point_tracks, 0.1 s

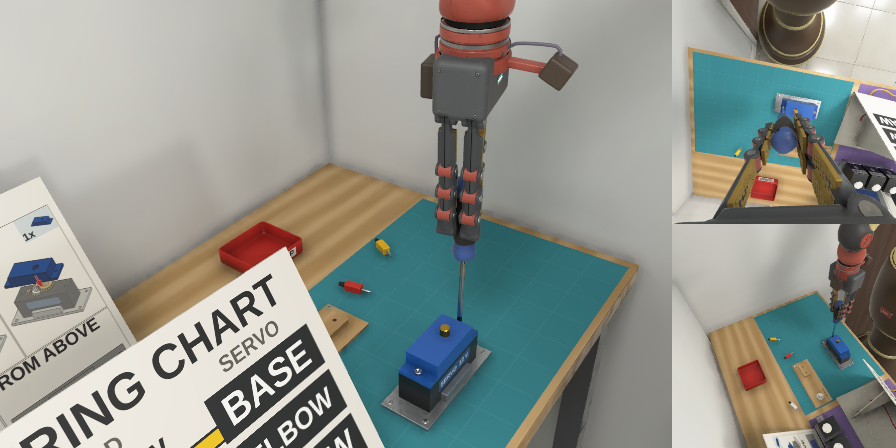R 138 -16 728, 6 83 55, -43 52 -74, 32. Camera 613, -5 -83 -55
0: (469.6, 104.0, 0.662)
1: (470.8, 196.3, 0.747)
2: (456.7, 220.5, 0.708)

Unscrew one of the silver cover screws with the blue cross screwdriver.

0: (471.2, 106.1, 0.664)
1: (460.7, 199.9, 0.747)
2: (469.7, 220.6, 0.711)
